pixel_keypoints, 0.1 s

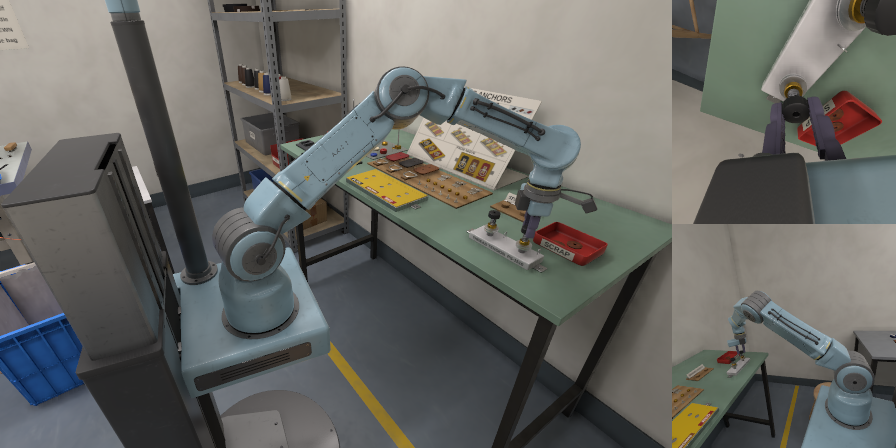R 441 17 819, 3 86 52, 22 -51 83, 24. Base. Camera 1386, -3 -86 -52

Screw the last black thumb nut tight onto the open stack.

R706437499694515503689502496 B500500500
